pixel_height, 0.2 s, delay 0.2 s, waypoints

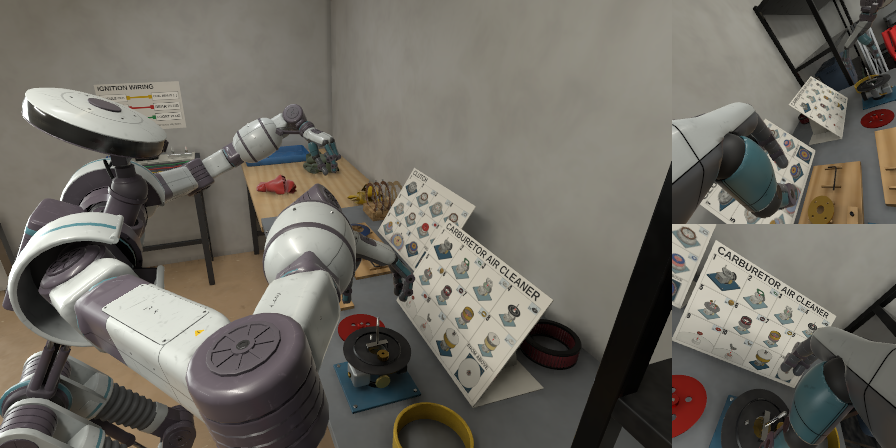R 79 537 763, 5 100 -1, 100 -5 8, 101, tips 21 -2 153, 33 116 156, 9 122 154. L -30 466 1450, 29 92 -26, -69 39 61, 12, tips 22 -35 153, 23 -81 155, 9 -54 92. Base. Camera 774, 0 43 90, 100 1 0

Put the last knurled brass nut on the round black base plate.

R362277239500496500480t500509500i500489499m500483500 L328168309500500500499t500500500i500500500m500500500 B500500500
